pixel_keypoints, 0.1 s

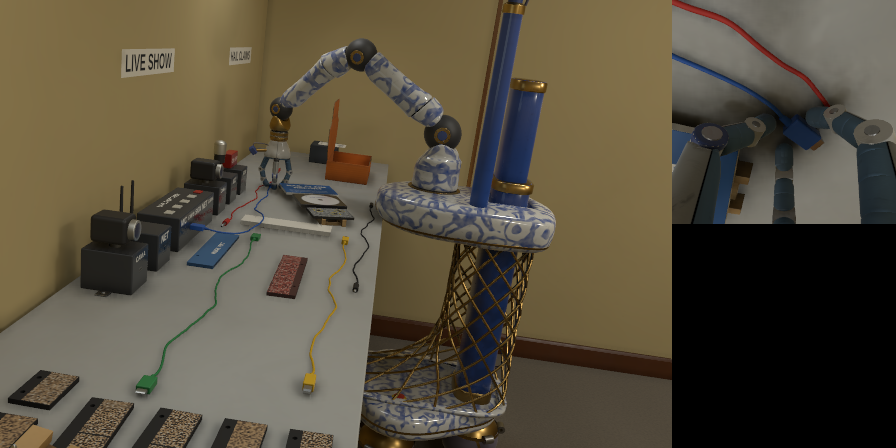R -204 -132 2212, -11 96 27, -3 -28 96, 31, tips 0 -17 147, 27 15 147, -20 12 147. Base. Camera 508, 12 -96 -27

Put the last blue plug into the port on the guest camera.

R441385500438442498439436502t500499499i505502501m500500500 B500500500
